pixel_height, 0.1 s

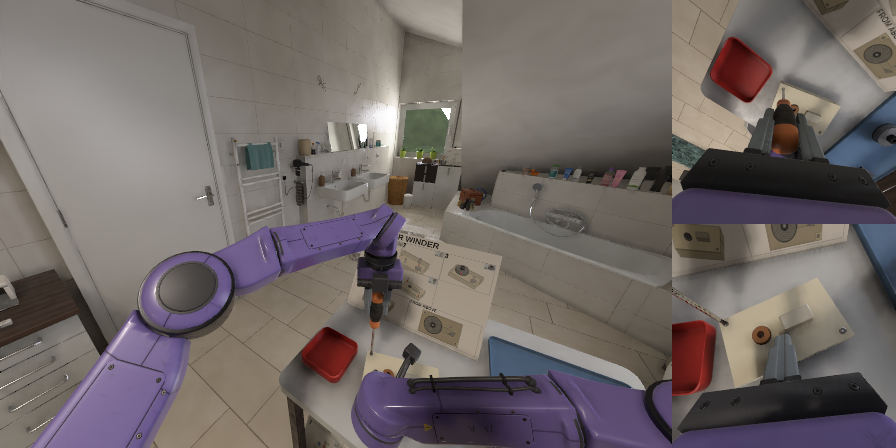R 141 534 328, 35 73 58, 85 0 -52, 0. L 96 384 422, 0 100 1, 99 0 -10, 29. Base. Camera 590, 0 38 93, 100 0 0

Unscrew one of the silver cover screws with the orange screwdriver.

R398391045497500500501 L375305202499421500471 B500500500
